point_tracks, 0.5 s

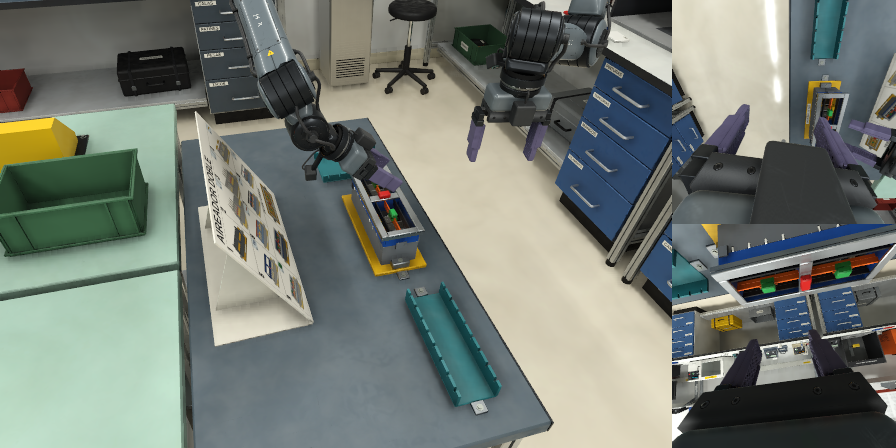R 104 -105 971, 75 33 57, -25 -65 71, 67. L 296 -130 857, -1 74 67, -100 2 -4, 94. Base. Camera 1631, 1 -74 -67
0: (342.5, 146.5, 0.902)
1: (393.5, 184.3, 0.940)
2: (379.4, 159.6, 1.002)
10: (518.0, 88.6, 0.776)
11: (468.6, 151.3, 0.854)
12: (531.1, 150.3, 0.859)
base: (0.000, 0.000, 0.000)

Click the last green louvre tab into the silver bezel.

0: (339.5, 125.3, 0.881)
1: (394.7, 168.3, 0.909)
2: (375.5, 137.1, 0.990)
10: (518.0, 88.7, 0.776)
11: (468.7, 151.4, 0.855)
12: (531.2, 150.3, 0.859)
